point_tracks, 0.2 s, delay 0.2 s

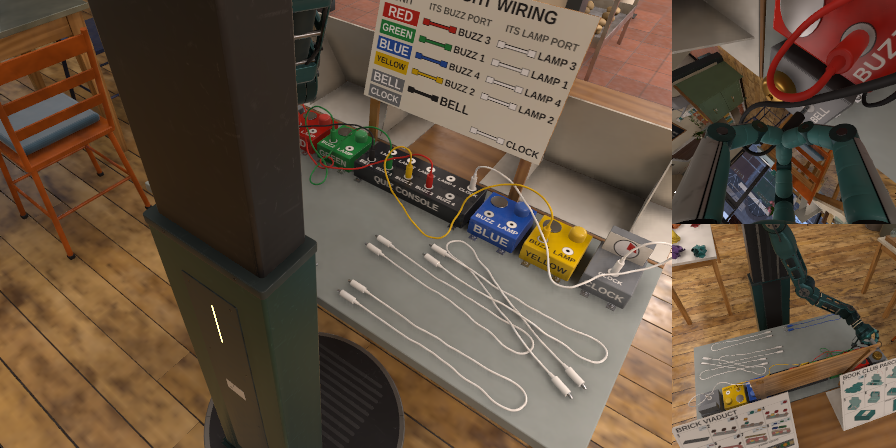R -171 -342 1315, -22 0 98, -74 65 -17, 0, tips 0 -9 138, 5 3 134, -8 5 138. Base. Camera 781, 1 -71 -70
0: (274.8, 81.0, 1.198)
1: (273.1, 91.6, 1.317)
2: (267.3, 96.2, 1.313)
3: (0.000, -0.009, 0.138)
4: (0.005, 0.003, 0.134)
5: (-0.008, 0.005, 0.138)
base: (0.000, 0.000, 0.000)

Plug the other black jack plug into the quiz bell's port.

0: (275.2, 85.7, 1.206)
1: (275.3, 94.8, 1.326)
2: (265.9, 102.1, 1.321)
3: (0.000, 0.011, 0.120)
4: (-0.013, -0.007, 0.115)
5: (0.017, -0.009, 0.112)
